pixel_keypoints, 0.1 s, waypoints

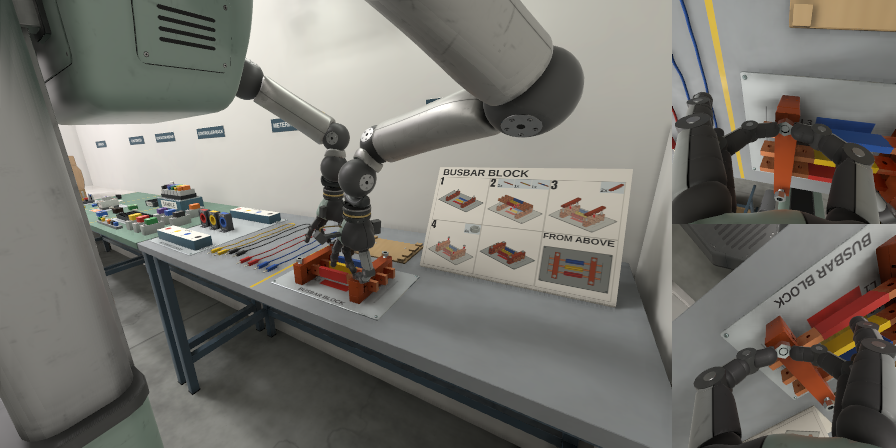R 47 121 701, 2 91 41, -41 -37 83, 12, tips 0 -16 129, 23 79 144, 0 13 130, -23 88 140. L -13 61 913, -4 93 37, 78 26 -57, 11, tips 0 17 129, 23 -85 143, 0 -12 130, -23 -81 144. Base. Camera 387, -7 -95 -29

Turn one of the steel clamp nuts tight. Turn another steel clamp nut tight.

R517508497519581505519574492t500510494i500499500m500485492r500497501 L494474494496531499494527498t500491495i500500500m500514491r500500500 B500500500
